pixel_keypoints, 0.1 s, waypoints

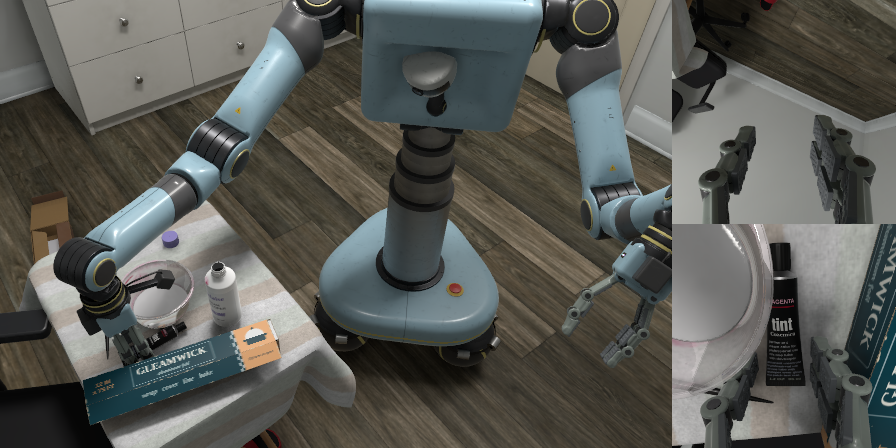R -345 216 1023, 6 68 73, 55 59 -60, 46. L 340 160 799, -54 82 20, 80 57 -20, 50. Camera 1553, 1 -70 -71

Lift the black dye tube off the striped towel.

R278627503295668501307706504 L807569500773699501728652500
